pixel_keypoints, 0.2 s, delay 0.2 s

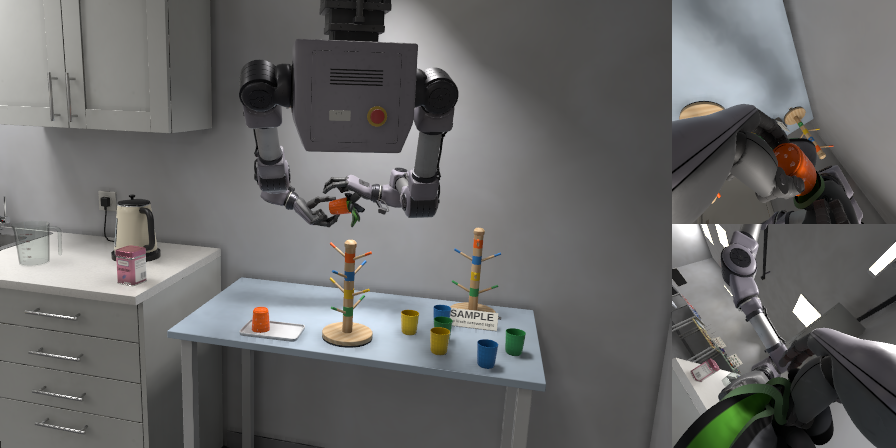R -13 -90 2071, -86 40 31, -50 -76 -42, 56, tips 15 11 124, 24 82 125, 5 82 125, -11 40 66, -27 38 59. L -6 -53 2094, 97 -21 -16, -24 -95 -20, 42, tips 17 -14 125, 23 -71 125, 5 -71 124, -12 -43 56, -28 -40 50. Base. Camera 1568, 3 -98 -22

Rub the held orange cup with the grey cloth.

R526436531500469505493447528t498511499i500500500m500501500r500500500l500500499 L466487501496468497499485502t501464491i499514496m500513496r500500500l500501500
